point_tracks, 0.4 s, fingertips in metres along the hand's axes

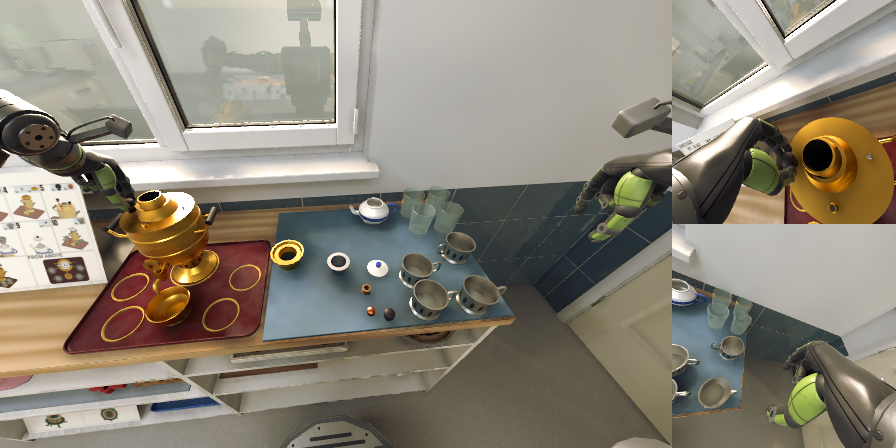R 407 -8 368, 1 75 67, 39 -61 68, 38, tips 15 10 124, 15 84 125, 6 43 74, -10 40 66, -22 39 60. L -459 -49 500, 0 75 66, 49 57 -66, 18, tips 16 -31 123, 23 -64 125, 6 -63 125, -9 -40 63, -21 -39 57. Base. Head -6 42. Camera 545, 0 -74 -67
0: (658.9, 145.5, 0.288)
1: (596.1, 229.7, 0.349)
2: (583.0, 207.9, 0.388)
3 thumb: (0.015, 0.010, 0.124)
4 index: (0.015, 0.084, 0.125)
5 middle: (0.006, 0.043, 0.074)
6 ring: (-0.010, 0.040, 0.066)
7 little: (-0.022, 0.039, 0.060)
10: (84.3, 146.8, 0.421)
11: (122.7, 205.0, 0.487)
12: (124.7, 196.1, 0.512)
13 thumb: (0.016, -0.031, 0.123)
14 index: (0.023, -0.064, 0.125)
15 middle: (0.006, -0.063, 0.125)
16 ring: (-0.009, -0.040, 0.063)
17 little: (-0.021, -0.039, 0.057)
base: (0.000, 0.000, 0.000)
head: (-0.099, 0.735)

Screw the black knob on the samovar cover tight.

0: (658.8, 145.6, 0.288)
1: (596.0, 229.8, 0.348)
2: (582.9, 207.9, 0.388)
3 thumb: (0.015, 0.011, 0.124)
4 index: (0.015, 0.083, 0.125)
5 middle: (0.006, 0.043, 0.075)
7 little: (-0.021, 0.039, 0.060)
10: (82.8, 147.2, 0.419)
11: (117.8, 203.7, 0.491)
12: (127.2, 197.8, 0.507)
13 thumb: (0.016, -0.047, 0.119)
14 index: (0.022, -0.056, 0.123)
15 middle: (0.006, -0.054, 0.122)
16 ring: (-0.009, -0.040, 0.059)
17 little: (-0.021, -0.040, 0.054)
